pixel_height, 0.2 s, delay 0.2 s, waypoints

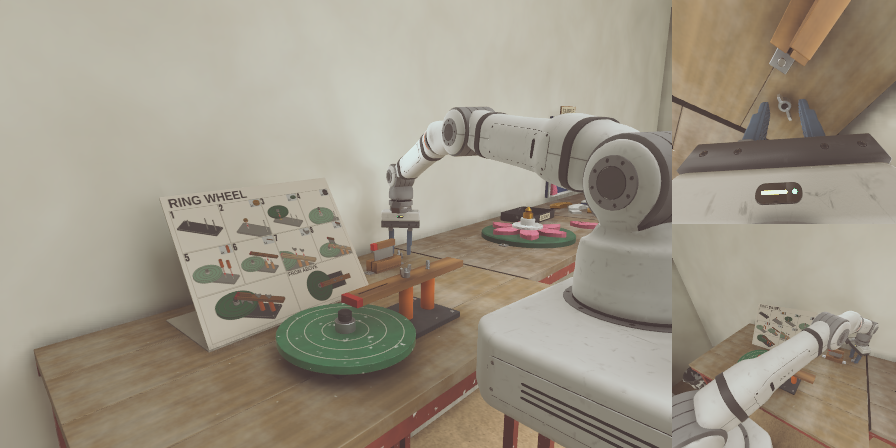R 183 345 1241, -1 100 0, -98 -1 20, 38. Base. Camera 370, -1 20 98, 100 3 0

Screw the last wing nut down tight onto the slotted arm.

R399252016500500499500 B500500500
